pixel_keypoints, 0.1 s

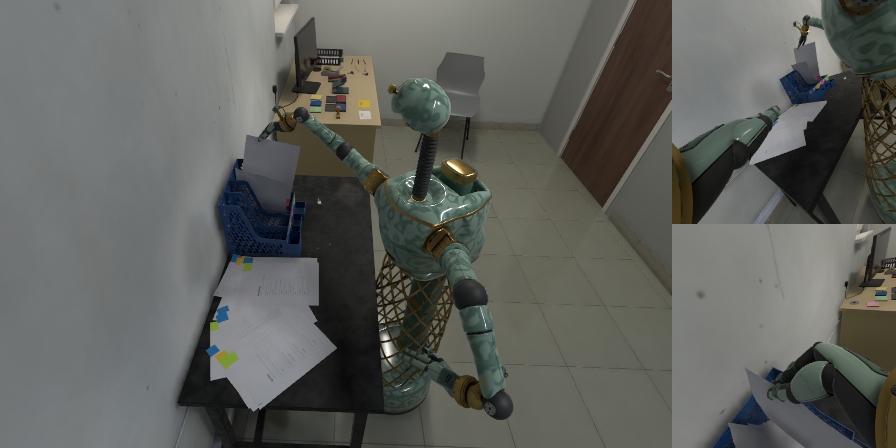R -291 -329 1425, -76 64 11, -25 -44 86, 0, tips 14 32 106, 17 40 105, 3 40 105. L 235 370 914, -7 41 91, 84 52 -17, 25, tips 46 -87 62, 22 -121 81, 4 -129 85. Camera 1102, 2 -75 -66

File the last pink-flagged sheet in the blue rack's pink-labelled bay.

R444347511422380512422379512t500515495i500495497m501497499 L610718500600728501586714499t500500500i501500500m500500500
